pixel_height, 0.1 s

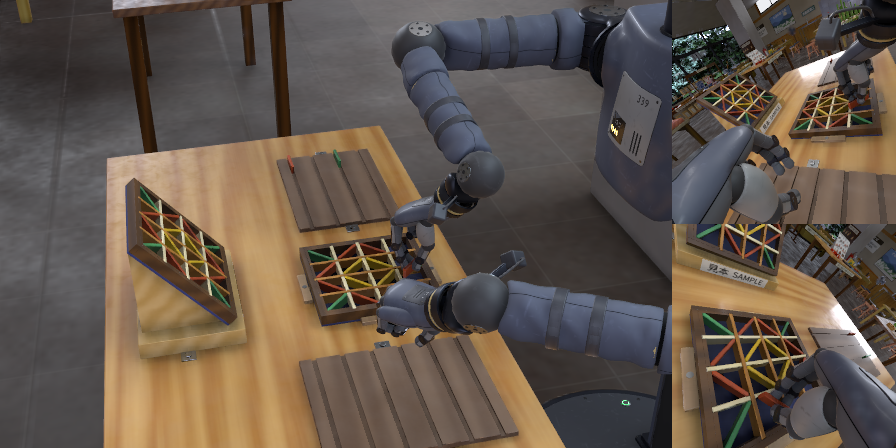R 99 883 1303, -3 100 1, -83 -3 56, 1, tips 16 38 124, 24 54 125, 6 54 125, -10 43 56, -22 42 51. L 79 836 1057, -6 94 33, 72 27 -64, 24, tips 15 -27 124, 24 -66 125, 6 -66 126, -10 -40 66, -21 -39 60. Base. Camera 929, -2 53 85, 100 3 0

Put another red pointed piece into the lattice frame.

R411262043494496503499t502515494i498493497m499492495r500499500l500500500 L409329093500500500499t500499500i500500500m500500500r500500500l500500500 B500500500
